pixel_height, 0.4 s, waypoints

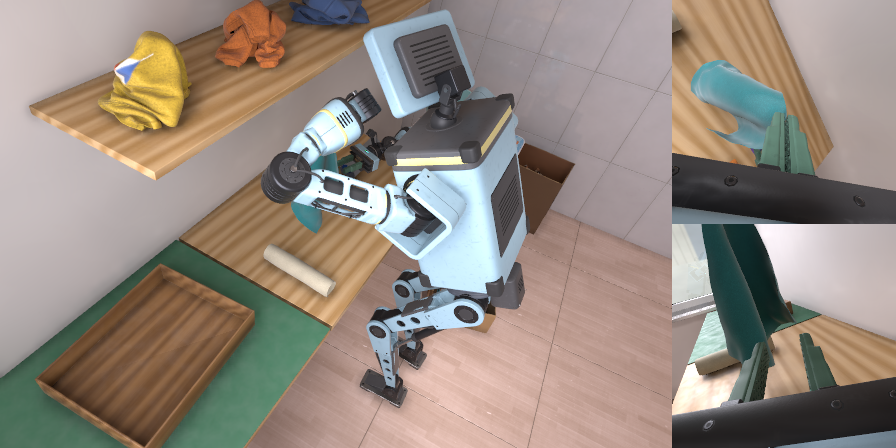R 122 967 1283, -79 2 -61, -61 0 79, 33. L 42 766 1146, -44 79 43, -15 -53 83, 2. Base. Camera 1149, 7 69 72, 99 -10 0

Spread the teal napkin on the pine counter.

R341167183499500502500 L323137383500500500503 B500500500
